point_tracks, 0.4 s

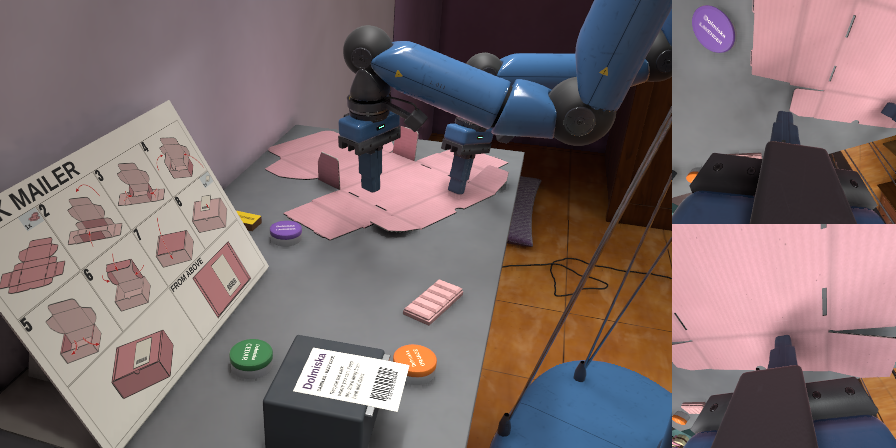R 239 -74 1318, -16 92 35, 73 -12 67, 0. L 58 -70 1119, 4 86 52, 74 -37 55, 0. Base. Camera 575, 1 -88 -47
0: (469.9, 126.5, 1.277)
1: (452.9, 186.0, 1.312)
2: (459.0, 185.1, 1.325)
10: (368.4, 114.6, 1.057)
11: (374.0, 179.6, 1.125)
12: (365.4, 183.7, 1.114)
base: (0.000, 0.000, 0.000)

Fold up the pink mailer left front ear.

0: (469.7, 128.2, 1.279)
1: (452.7, 187.6, 1.313)
2: (458.8, 186.7, 1.327)
10: (368.7, 148.1, 1.087)
11: (374.3, 209.6, 1.155)
12: (366.0, 213.8, 1.144)
